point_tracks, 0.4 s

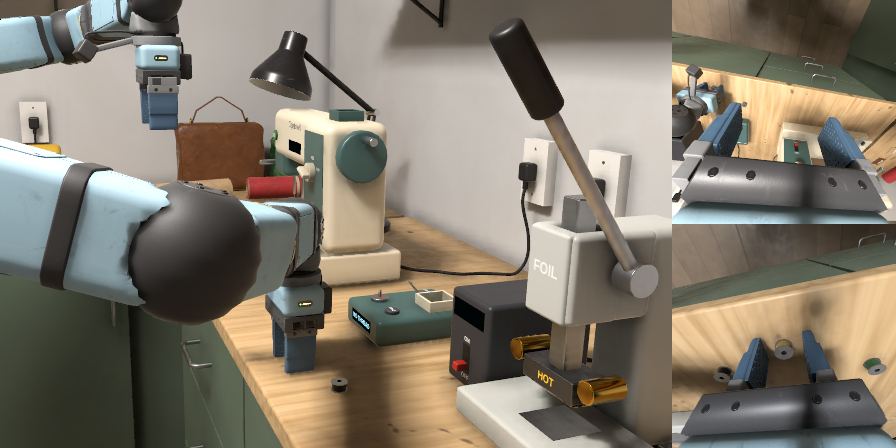R -56 173 950, -2 97 22, -35 -22 91, 44. L -260 -156 1054, -2 97 22, -35 -22 91, 94. Camera 1256, 2 -97 -23
0: (293.1, 266.3, 0.923)
1: (299.7, 362.8, 0.920)
2: (285.5, 344.4, 0.979)
10: (154.9, 32.9, 1.027)
11: (153.4, 114.2, 1.106)
12: (163.0, 120.6, 1.002)

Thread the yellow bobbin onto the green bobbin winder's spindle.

0: (293.2, 265.5, 0.923)
1: (295.2, 356.1, 0.938)
2: (289.9, 349.2, 0.960)
